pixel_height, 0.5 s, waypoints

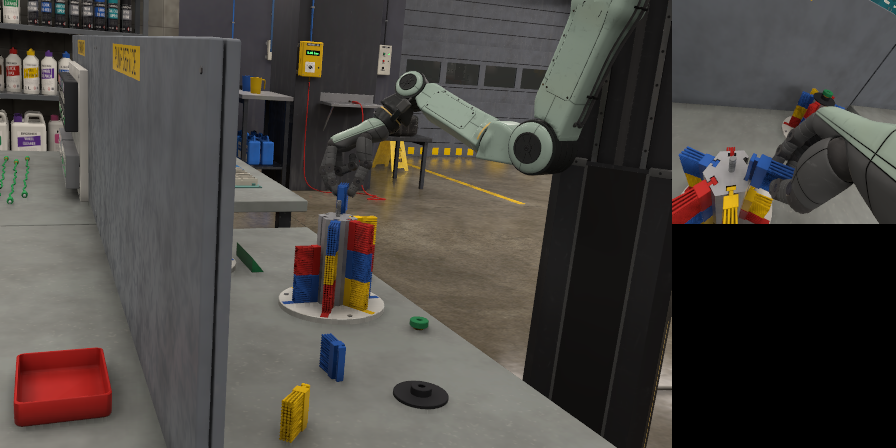R 37 270 1502, -6 96 -28, -98 -1 18, 14, tips 19 39 148, 31 71 150, 8 72 150, -13 51 68. Base. Camera 510, 2 23 97, 100 -7 0

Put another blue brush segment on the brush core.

R343191232500500500486t502518495i498489496m500493497r500499500 B500500500
